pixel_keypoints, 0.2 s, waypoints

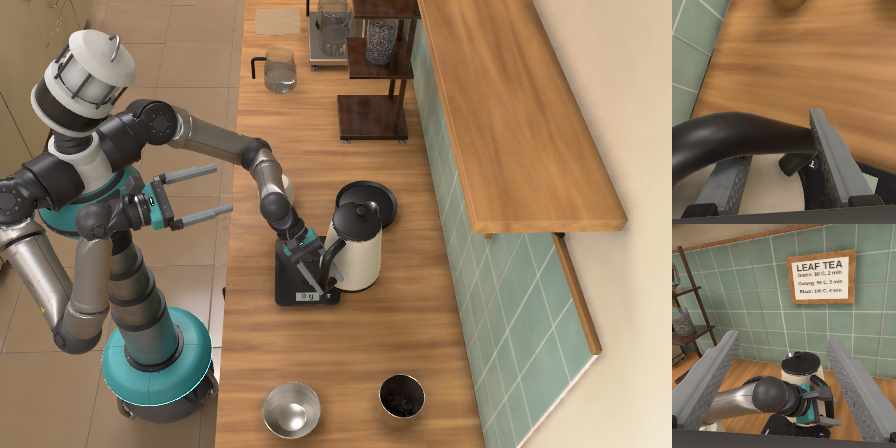R -226 -68 1179, 89 -28 36, 41 85 -34, 80. L -16 141 1465, 53 78 31, -83 55 5, 46. Camera 1386, 4 -62 -79

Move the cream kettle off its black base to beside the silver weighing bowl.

R320471500373414500390478500 L456545482470616482492599478
